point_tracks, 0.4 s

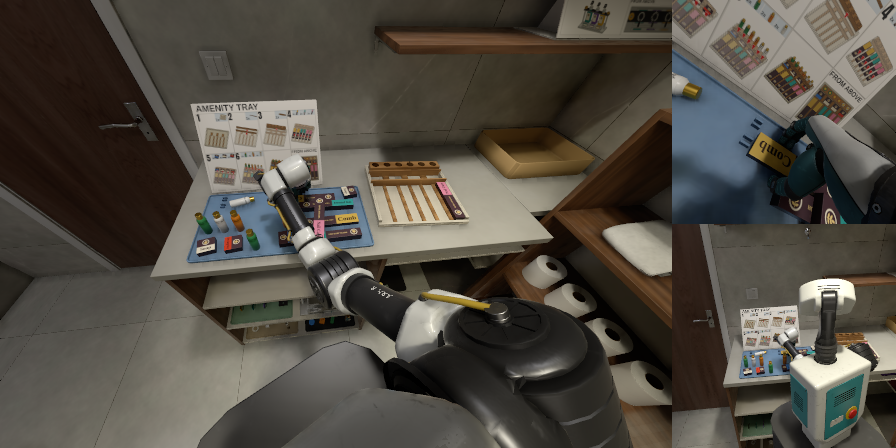R -142 -93 817, -2 66 75, -11 -75 65, 50, tips 15 14 124, 24 79 125, 6 80 125, -10 40 66, -21 39 60. Base. Head -32 47. Camera 579, 2 -65 -76
0: (292.0, 170.1, 0.726)
1: (295.9, 204.3, 0.794)
2: (295.9, 191.2, 0.839)
3: (0.015, 0.014, 0.124)
4: (0.024, 0.079, 0.125)
5: (0.006, 0.080, 0.125)
6: (-0.010, 0.040, 0.066)
7: (-0.021, 0.039, 0.060)
base: (0.000, 0.000, 0.000)
head: (-0.551, 0.815)

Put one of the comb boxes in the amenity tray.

0: (292.0, 170.0, 0.726)
1: (295.9, 203.1, 0.798)
2: (295.9, 192.2, 0.836)
3: (0.016, 0.022, 0.124)
4: (0.022, 0.076, 0.127)
5: (0.003, 0.075, 0.127)
6: (-0.010, 0.040, 0.065)
